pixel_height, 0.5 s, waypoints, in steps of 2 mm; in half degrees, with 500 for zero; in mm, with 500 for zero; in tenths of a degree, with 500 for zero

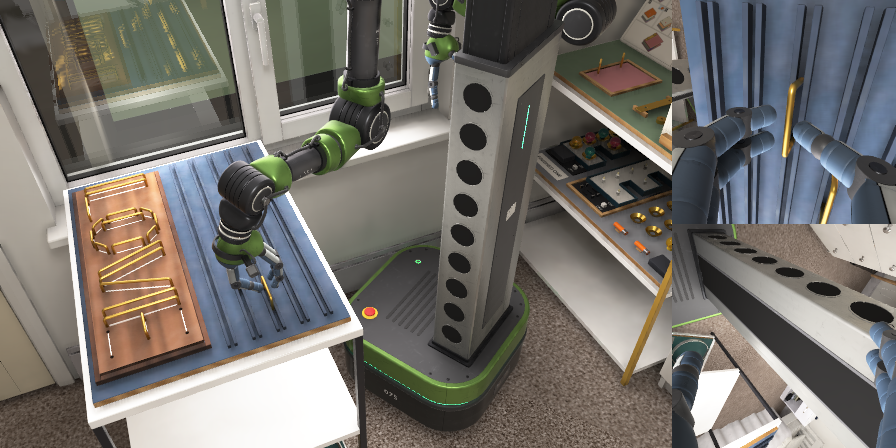R 266 844 1434, 34 71 -61, 72 -62 -32, 126, tips 0 -75 146, 12 74 147, -12 74 147. L -187 910 859, 29 95 11, -89 31 -34, 13, tips 0 16 145, 12 -15 147, -12 -14 147. Base. Camera 1754, -3 67 75, 100 5 0

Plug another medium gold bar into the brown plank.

R457090455 L264283419500500500487t500492500i500509500m500508500 B500500500
